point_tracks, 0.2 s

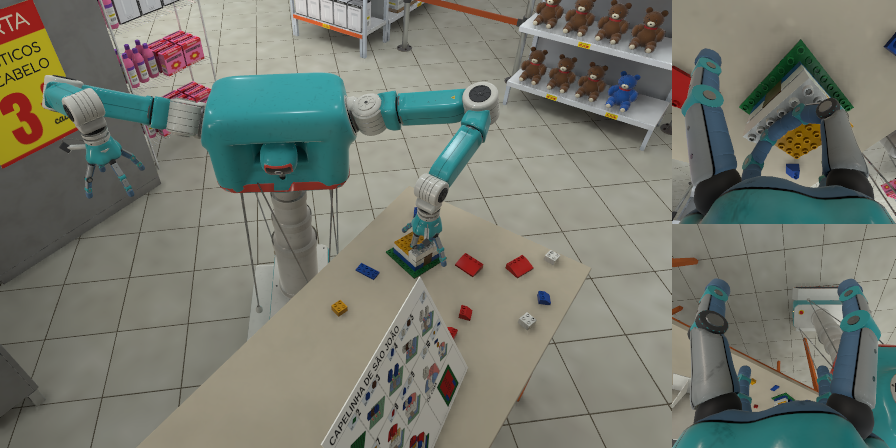R -562 -112 1300, 4 71 70, 69 -52 50, 126, tips 0 -73 123, 72 0 123, 0 72 123, -72 0 123. L 252 67 1456, 3 73 69, -81 42 -40, 0, tips 0 5 107, 79 0 120, 0 -4 107, -84 0 117. Base. Camera 1137, -3 -71 -70
0: (97.9, 140.2, 1.216)
1: (88.2, 193.2, 1.264)
2: (140.2, 165.8, 1.336)
3: (0.000, -0.073, 0.123)
4: (0.072, 0.000, 0.123)
5: (0.000, 0.072, 0.123)
6: (-0.072, 0.000, 0.123)
10: (427.0, 215.5, 1.373)
11: (420.4, 247.9, 1.452)
12: (425.6, 244.8, 1.460)
13: (0.000, 0.005, 0.107)
14: (0.079, 0.000, 0.120)
15: (0.000, -0.004, 0.107)
16: (-0.084, 0.000, 0.117)
base: (0.000, 0.000, 0.000)

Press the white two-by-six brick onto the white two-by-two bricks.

0: (98.5, 140.3, 1.215)
1: (88.7, 193.3, 1.262)
2: (140.8, 165.9, 1.335)
10: (426.9, 219.9, 1.388)
11: (420.5, 251.2, 1.469)
12: (425.8, 247.9, 1.477)
13: (0.000, -0.008, 0.098)
14: (0.076, 0.000, 0.122)
15: (0.000, 0.018, 0.089)
16: (-0.079, 0.000, 0.120)
